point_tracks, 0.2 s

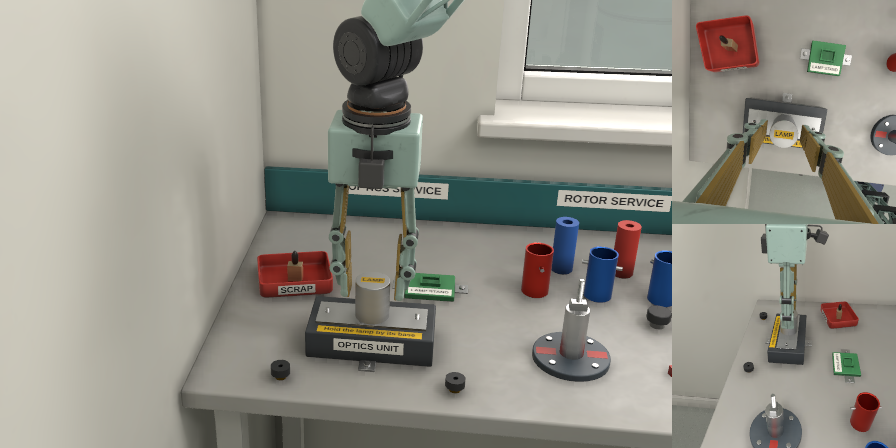R 53 79 1242, 0 89 45, 99 6 -13, 64. Base. Camera 745, 0 -89 -46
0: (373.6, 202.4, 1.187)
1: (343.0, 275.6, 1.247)
2: (401.3, 279.9, 1.236)
base: (0.000, 0.000, 0.000)

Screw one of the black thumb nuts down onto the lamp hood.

0: (373.9, 194.8, 1.181)
1: (343.0, 268.7, 1.241)
2: (401.6, 273.0, 1.230)
